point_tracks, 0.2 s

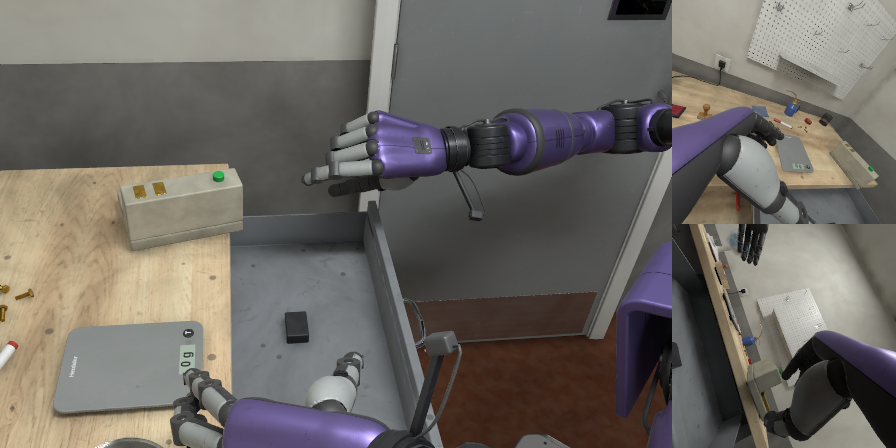R -19 -80 1421, -87 26 42, -47 -16 -87, 50, tips 26 29 218, 26 134 219, 11 76 130, -17 70 116, -37 68 105. L -77 192 891, -14 -17 98, 98 -12 12, 168, tips 26 19 216, 37 -182 218, 7 -183 219, -22 -184 213, -49 -181 180. Camera 1817, 5 -77 -63
0: (379.3, 165.4, 1.371)
1: (333.6, 186.4, 1.452)
2: (316.8, 179.1, 1.391)
3: (0.026, 0.029, 0.218)
4: (0.026, 0.134, 0.219)
5: (0.011, 0.076, 0.130)
6: (-0.017, 0.070, 0.116)
7: (-0.037, 0.068, 0.105)
10: (279.9, 417.7, 0.774)
11: (347.2, 364.8, 0.903)
12: (197.8, 387.4, 0.880)
13: (0.026, 0.019, 0.216)
14: (0.037, -0.182, 0.218)
15: (0.007, -0.183, 0.219)
16: (-0.022, -0.184, 0.213)
17: (-0.049, -0.181, 0.180)

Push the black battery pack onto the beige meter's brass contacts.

0: (373.2, 167.1, 1.373)
1: (332.2, 196.6, 1.453)
2: (313.3, 188.3, 1.396)
7: (-0.036, 0.068, 0.105)
10: (279.5, 417.9, 0.774)
11: (347.1, 365.0, 0.903)
12: (197.7, 387.6, 0.880)
